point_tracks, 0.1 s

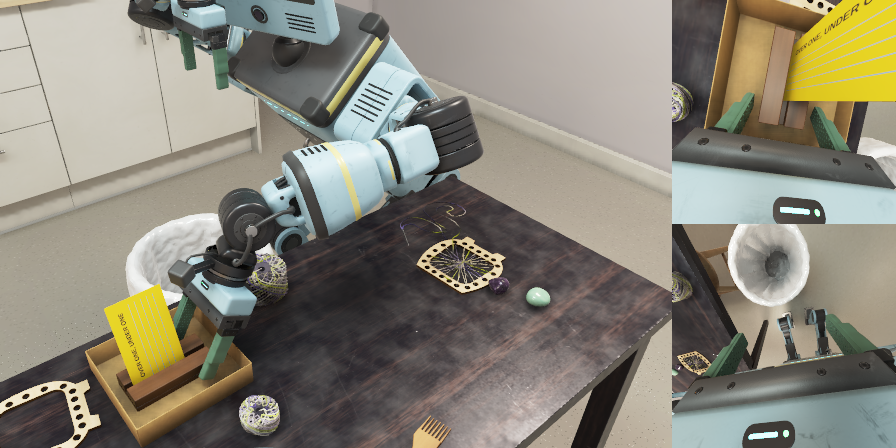R -237 -275 1074, 0 82 57, -62 -45 64, 110. L -201 179 832, -39 89 23, -64 -44 63, 79. Camera 644, 0 -82 -57
0: (195.9, 2.7, 1.005)
1: (222.5, 81.7, 1.032)
2: (188.0, 61.4, 1.115)
10: (222.0, 276.1, 0.805)
11: (175.4, 330.7, 0.863)
12: (209.8, 371.7, 0.801)

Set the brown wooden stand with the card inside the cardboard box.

0: (196.0, 2.7, 1.005)
1: (222.5, 81.6, 1.032)
2: (188.0, 61.3, 1.115)
10: (225.2, 268.4, 0.801)
11: (178.2, 323.8, 0.859)
12: (213.0, 364.4, 0.797)
